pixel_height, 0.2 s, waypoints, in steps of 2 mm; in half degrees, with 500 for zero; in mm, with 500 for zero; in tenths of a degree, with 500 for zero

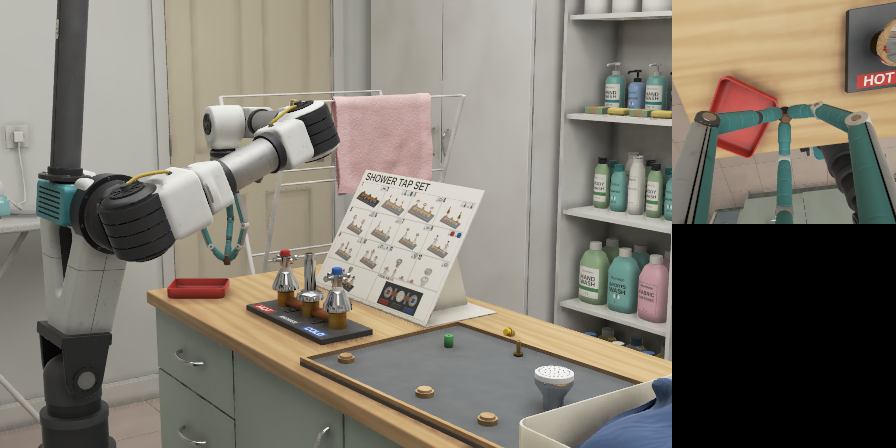R -246 447 2051, 0 100 -1, -9 -1 -100, 8, tips 0 -9 199, 10 5 199, -9 6 199. Base. Camera 1430, 0 18 98, 100 1 0

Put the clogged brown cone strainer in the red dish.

R208268471501505500492t500508498i487494495m512493495 B500500500
